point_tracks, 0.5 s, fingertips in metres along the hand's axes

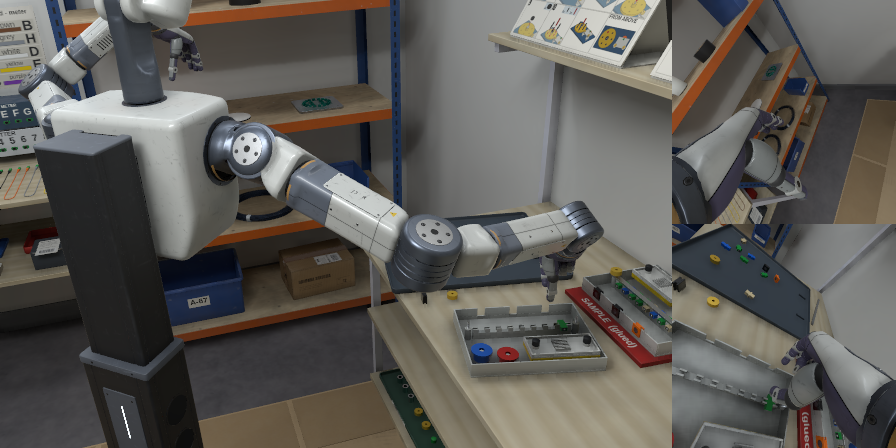R 441 133 1300, 6 90 44, 12 -44 89, 24, tips 14 20 124, 15 74 125, 7 44 71, -10 40 61, -22 39 56. L -406 -413 1688, 6 90 44, -41 42 -81, 96, tips 15 12 123, 21 -106 124, 4 -106 125, -13 -107 122, -28 -104 102. Base. Camera 814, -6 -90 -44
0: (552.0, 235.7, 1.248)
1: (548.7, 292.6, 1.280)
2: (544.8, 281.3, 1.320)
3 thumb: (0.014, 0.020, 0.124)
4 index: (0.015, 0.074, 0.125)
5 middle: (0.007, 0.044, 0.071)
6 ring: (-0.010, 0.040, 0.061)
7 little: (-0.022, 0.039, 0.056)
10: (177.2, 24.4, 1.636)
11: (171.3, 75.4, 1.642)
12: (197.4, 65.7, 1.735)
13 thumb: (0.015, 0.012, 0.123)
14 index: (0.021, -0.106, 0.124)
15 middle: (0.004, -0.106, 0.125)
16 ring: (-0.013, -0.107, 0.122)
17 little: (-0.028, -0.104, 0.102)
base: (0.000, 0.000, 0.000)

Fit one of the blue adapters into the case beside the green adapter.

0: (492.5, 210.5, 1.354)
1: (486.0, 262.9, 1.391)
2: (492.7, 254.1, 1.424)
3 thumb: (0.015, 0.019, 0.124)
5 middle: (0.007, 0.043, 0.074)
6 ring: (-0.010, 0.039, 0.065)
7 little: (-0.021, 0.039, 0.059)
10: (177.3, 24.4, 1.636)
11: (171.4, 75.4, 1.642)
12: (197.5, 65.7, 1.736)
